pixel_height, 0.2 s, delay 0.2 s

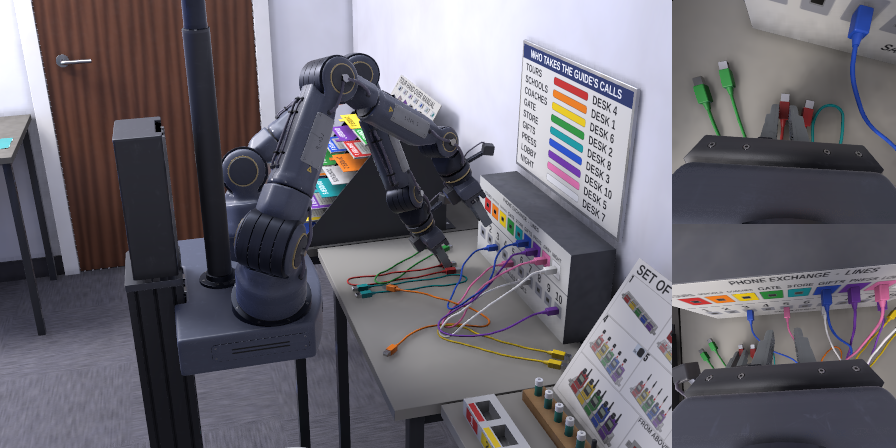R 313 748 1702, 49 87 11, 22 0 -97, 28. L 244 920 1827, 47 87 17, 36 -1 -93, 14. Base. Camera 938, -1 40 91, 100 3 0

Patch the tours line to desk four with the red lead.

R482217189 L439246058500500500486 B500500500
